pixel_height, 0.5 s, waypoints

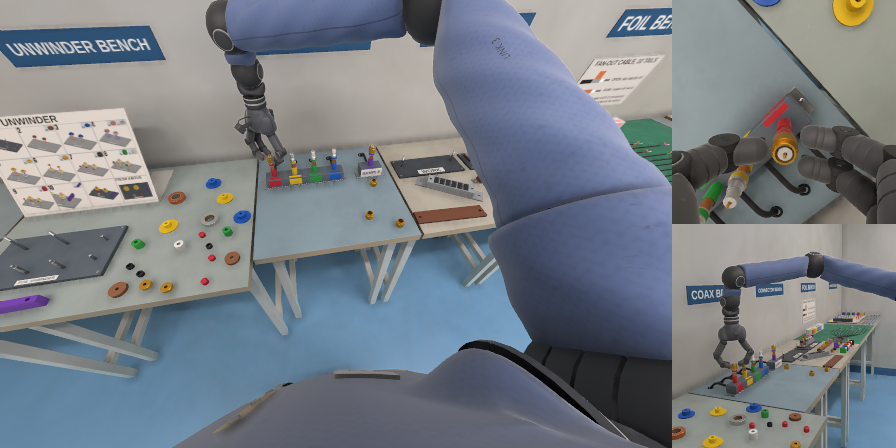R -229 453 672, 0 100 0, -79 0 61, 27, tips 0 -26 159, 15 24 160, -15 24 160. Base. Camera 564, 0 77 64, 100 0 0

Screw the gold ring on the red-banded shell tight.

R269158111500385500499t500499500i500499500m500500500 B500500500
